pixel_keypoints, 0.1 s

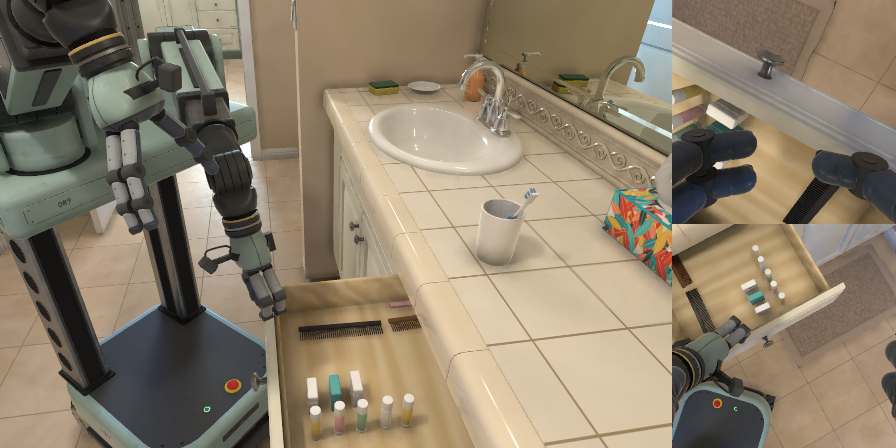R -190 -43 569, 37 84 39, -29 50 -82, 126, tips 0 -75 146, 12 74 147, -12 74 147. L -118 149 803, 19 93 31, -47 -19 86, 31, tips 0 25 130, 12 -23 130, -12 -24 130. Camera 690, 1 -85 -53

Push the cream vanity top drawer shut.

R289304500 L375588492402657513406684506t500500500m500500500
